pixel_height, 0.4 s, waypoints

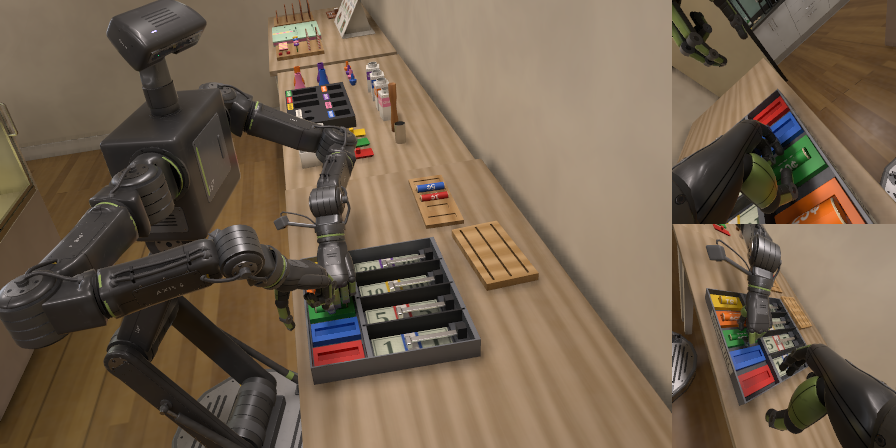R -135 665 780, 1 100 0, 73 0 68, 59, tips 15 10 124, 24 84 125, 7 84 126, -10 40 66, -21 39 59. L -109 807 959, -2 100 0, -5 0 100, 11, tips 18 -29 106, 17 -66 108, 6 -43 74, -10 -41 66, -22 -39 59. Base. Camera 847, -7 53 84, 99 12 0

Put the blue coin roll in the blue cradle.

R306311181500500500499t500500500i500500500m500500500r500500500l500500500 L332275104500500500506t499504500i500496499m500500500l500500500 B500500500
